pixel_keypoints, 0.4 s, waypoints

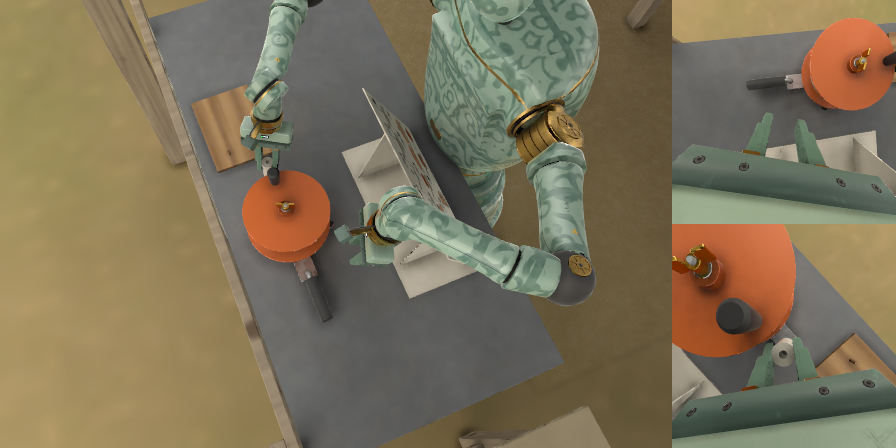R -161 -139 1300, -8 66 75, -99 -15 2, 25. L 41 54 1110, -36 34 87, -4 -93 36, 32. Base. Camera 1276, 2 -36 -93

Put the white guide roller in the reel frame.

R431358514437418514428416513 L544509500 B500500500
